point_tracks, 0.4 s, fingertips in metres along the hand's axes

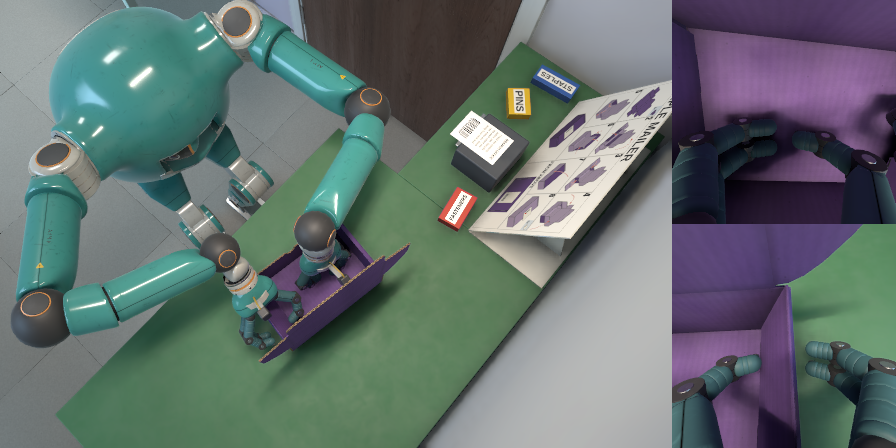R -110 219 1133, 43 71 56, -78 60 -17, 44, tips 0 -31 131, 12 29 133, -12 29 134. L -26 107 1187, 5 40 91, -77 60 -23, 14, tips 0 17 129, 12 -15 130, -12 -14 130. Base. Camera 1159, -4 -32 -95
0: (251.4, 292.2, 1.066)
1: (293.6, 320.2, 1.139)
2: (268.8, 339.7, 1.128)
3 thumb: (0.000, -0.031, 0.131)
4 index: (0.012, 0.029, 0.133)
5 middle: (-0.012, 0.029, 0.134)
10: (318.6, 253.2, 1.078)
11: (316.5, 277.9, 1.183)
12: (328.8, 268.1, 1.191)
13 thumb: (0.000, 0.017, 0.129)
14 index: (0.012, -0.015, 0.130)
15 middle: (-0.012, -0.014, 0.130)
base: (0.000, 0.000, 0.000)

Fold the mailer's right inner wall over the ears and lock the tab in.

0: (251.3, 293.1, 1.067)
1: (290.5, 323.2, 1.138)
2: (271.6, 338.2, 1.130)
3 thumb: (0.000, -0.020, 0.126)
4 index: (0.012, 0.021, 0.128)
5 middle: (-0.012, 0.021, 0.127)
10: (319.0, 254.4, 1.086)
11: (316.1, 279.6, 1.192)
12: (329.7, 268.7, 1.200)
13 thumb: (0.000, 0.016, 0.130)
14 index: (0.012, -0.016, 0.131)
15 middle: (-0.012, -0.022, 0.136)
